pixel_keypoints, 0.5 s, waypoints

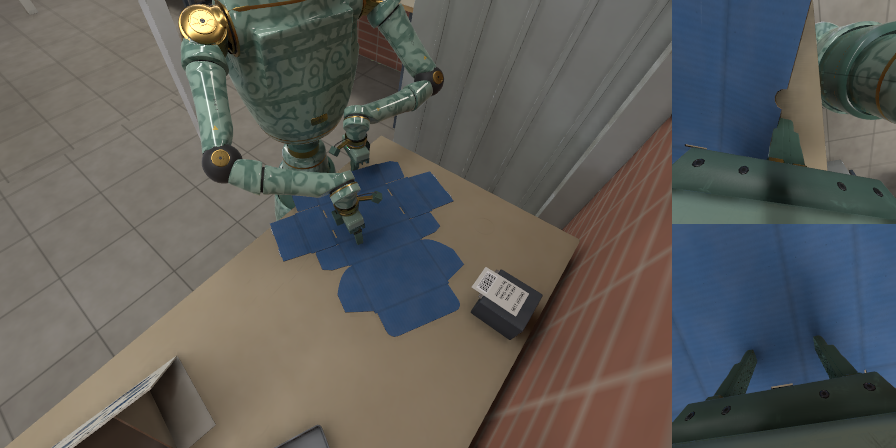R 52 17 997, 18 52 84, 39 74 -54, 80. L 64 -186 1133, 1 58 82, -40 -75 53, 0. Base. Camera 836, -2 -58 -81

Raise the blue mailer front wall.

R510478507508491509523531504 L523371457519411461522416461 B500500500
